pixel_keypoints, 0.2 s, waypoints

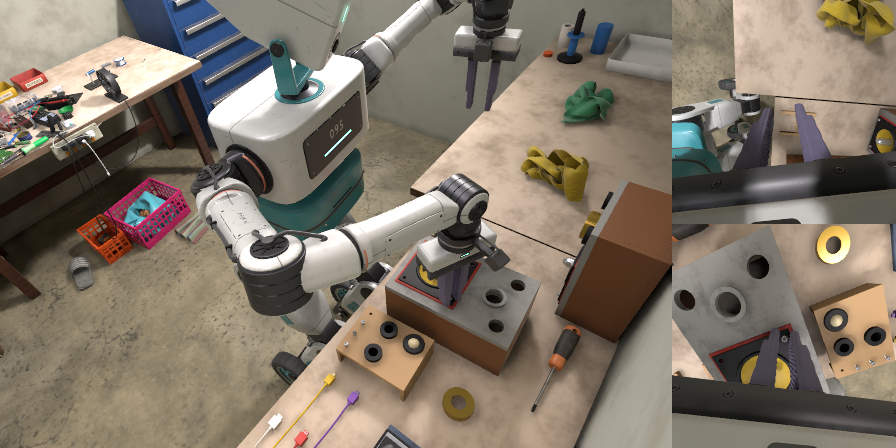R 223 139 823, 13 69 72, -91 36 -19, 15. L 335 -283 988, 12 68 72, 89 25 -39, 31. Base. Camera 853, -12 -69 -72

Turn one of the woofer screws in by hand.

R617547500617596506608614494 L648244500652321500630316500 B500500500
